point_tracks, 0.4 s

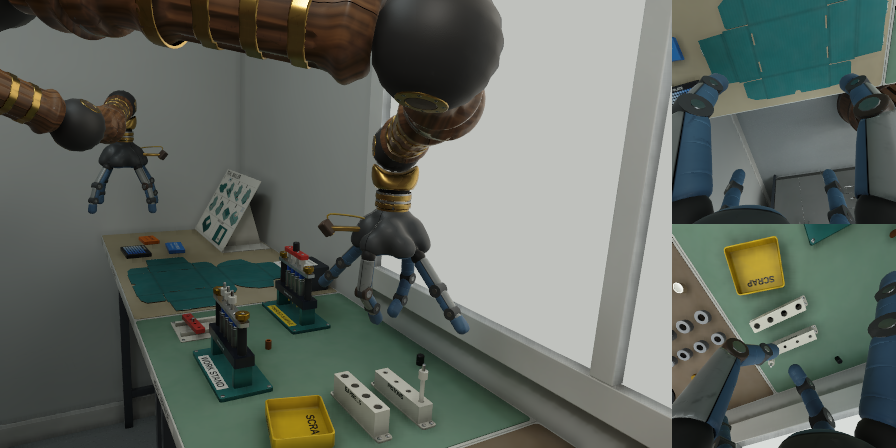R 85 150 913, -5 98 21, 67 -12 74, 27, tips 0 -23 179, 146 0 158, 0 23 179, -146 0 158. L -620 -62 1549, -4 98 20, 88 13 -46, 195, tips 0 110 179, 110 0 179, 0 -110 179, -110 0 179. Camera 520, 4 -98 -20
0: (389.1, 242.6, 0.888)
1: (375.9, 313.0, 0.895)
2: (392.2, 306.4, 0.930)
3: (0.000, -0.023, 0.179)
4: (0.146, 0.000, 0.158)
5: (0.000, 0.023, 0.179)
6: (-0.146, 0.000, 0.158)
10: (122.8, 161.2, 1.524)
11: (150.7, 206.4, 1.499)
12: (99.8, 198.0, 1.598)
13: (0.000, 0.110, 0.179)
14: (0.110, 0.000, 0.179)
15: (0.000, -0.110, 0.179)
16: (-0.110, 0.000, 0.179)

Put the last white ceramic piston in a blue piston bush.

0: (426.8, 276.8, 0.874)
1: (413.5, 348.1, 0.881)
2: (428.7, 339.9, 0.916)
3: (0.000, -0.023, 0.178)
10: (122.8, 161.3, 1.524)
11: (150.7, 206.5, 1.499)
12: (99.7, 198.1, 1.598)
